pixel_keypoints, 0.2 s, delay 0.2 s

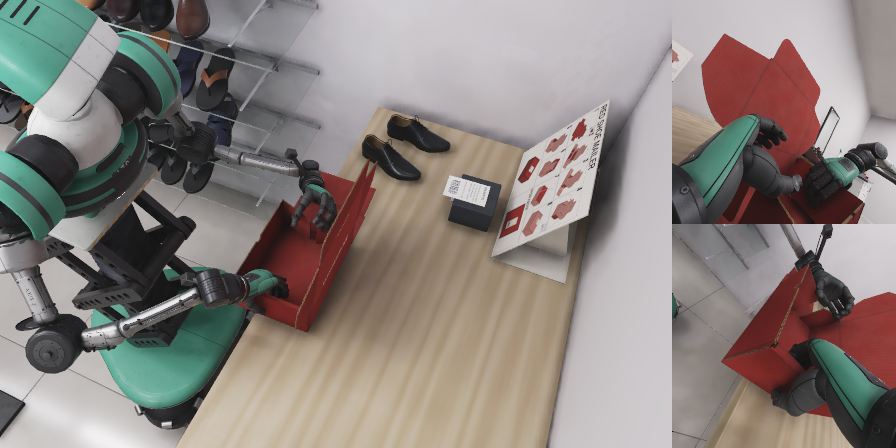R -164 188 1270, 26 69 68, 45 -70 55, 36, tips 15 26 124, 21 79 125, 4 77 125, -12 81 121, -28 76 109. L -73 -5 1317, -38 76 -53, -78 4 62, 57, tips 17 -11 125, 21 -83 125, 4 -84 125, -13 -85 121, -26 -88 109. Base. Camera 1952, 1 -60 -80

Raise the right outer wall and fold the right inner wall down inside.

R412569500426626505434608496t501509498i500494499m500493499r500499500l500496500 L488445503457499504483496501t498501499i500500500m500500500r500500500l499501500
